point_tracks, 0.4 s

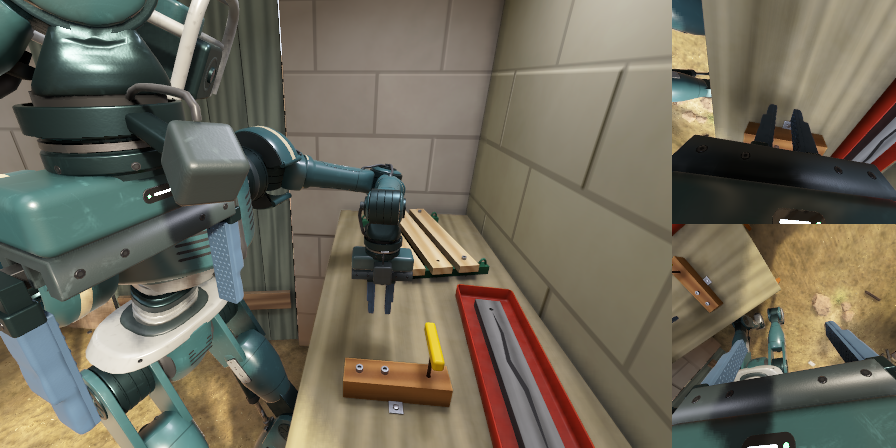R -116 76 222, 0 91 41, -42 37 -83, 110. L 87 164 635, 0 93 37, 100 3 -9, 21. Base. Camera 1322, 0 -91 -41
0: (122.1, 162.1, 0.173)
1: (232.6, 283.0, 0.276)
2: (64.6, 413.1, 0.168)
10: (381.4, 251.2, 0.591)
11: (388.9, 305.6, 0.634)
12: (368.0, 304.5, 0.637)
base: (0.000, 0.000, 0.000)

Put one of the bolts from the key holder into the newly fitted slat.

0: (121.6, 162.2, 0.173)
1: (232.4, 283.0, 0.276)
2: (64.4, 413.3, 0.168)
10: (364.2, 284.0, 0.503)
11: (373.8, 343.3, 0.548)
12: (349.9, 340.7, 0.554)
